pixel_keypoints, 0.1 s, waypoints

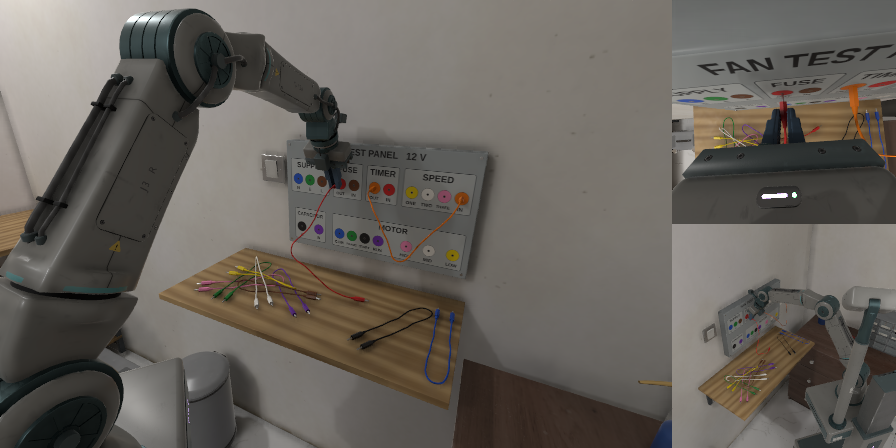R -2 -110 841, 18 67 72, 90 18 -40, 9. Base. Camera 487, 2 -94 -34

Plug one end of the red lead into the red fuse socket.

R491382510496437508503438512 B500500500
